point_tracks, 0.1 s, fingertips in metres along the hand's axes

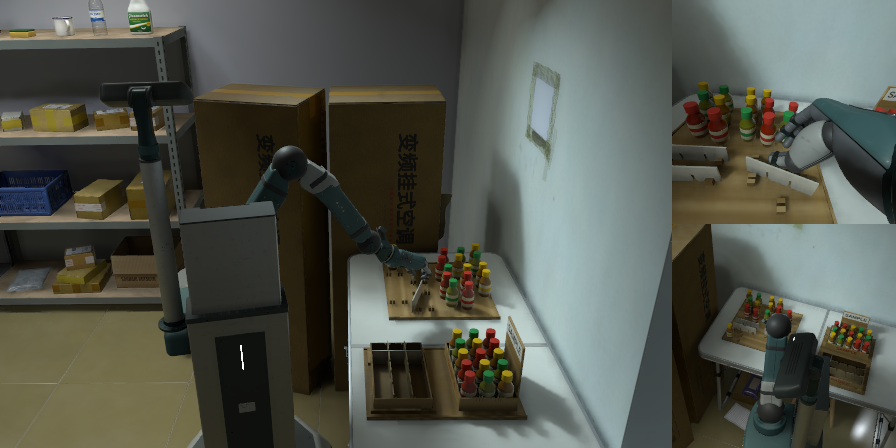R 269 160 1944, 29 54 79, 92 5 -38, 18, tips 15 31 125, 21 63 126, 4 64 125. Base. Camera 1063, -2 -91 -41
0: (410.2, 253.8, 1.849)
1: (411.7, 271.6, 1.951)
2: (423.0, 272.5, 1.937)
3 thumb: (0.015, 0.031, 0.125)
4 index: (0.021, 0.063, 0.126)
5 middle: (0.004, 0.064, 0.125)
base: (0.000, 0.000, 0.000)

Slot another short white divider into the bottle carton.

0: (409.9, 260.3, 1.859)
1: (411.5, 277.6, 1.961)
2: (422.7, 278.6, 1.946)
